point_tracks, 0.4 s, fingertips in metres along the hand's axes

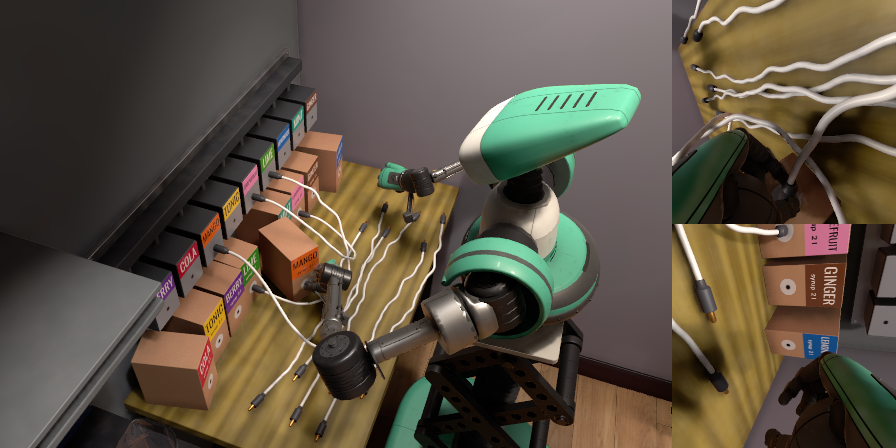R 176 -117 1824, 25 2 97, -94 -23 25, 15, tips 15 26 124, 15 69 125, 7 43 74, -10 41 66, -21 39 59. L -65 165 1601, -70 21 68, -67 12 -73, 3, tips 15 -34 124, 16 -59 125, 6 -45 63, -10 -43 56, -22 -41 51. Base. Camera 1264, 0 -73 -68
0: (386.9, 180.8, 1.708)
1: (399.3, 185.5, 1.820)
2: (388.0, 183.0, 1.828)
3 thumb: (0.015, 0.026, 0.124)
4 index: (0.015, 0.069, 0.125)
5 middle: (0.007, 0.043, 0.074)
6 ring: (-0.010, 0.041, 0.066)
7 little: (-0.021, 0.039, 0.059)
10: (342.7, 278.8, 1.519)
11: (307.2, 286.4, 1.592)
12: (313.3, 284.8, 1.609)
13 thumb: (0.015, -0.034, 0.124)
14 index: (0.016, -0.059, 0.125)
15 middle: (0.006, -0.045, 0.063)
16 ring: (-0.010, -0.043, 0.056)
17 little: (-0.022, -0.041, 0.051)
base: (0.000, 0.000, 0.000)

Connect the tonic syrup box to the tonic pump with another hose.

0: (387.0, 180.7, 1.708)
1: (399.3, 185.5, 1.820)
2: (388.1, 183.0, 1.829)
3 thumb: (0.015, 0.025, 0.124)
4 index: (0.015, 0.068, 0.125)
5 middle: (0.007, 0.043, 0.073)
6 ring: (-0.010, 0.041, 0.065)
7 little: (-0.022, 0.039, 0.060)
10: (353.1, 264.2, 1.549)
11: (317.4, 278.1, 1.613)
12: (321.3, 275.0, 1.629)
13 thumb: (0.021, -0.074, 0.103)
14 index: (0.024, -0.023, 0.102)
17 little: (-0.021, -0.041, 0.052)
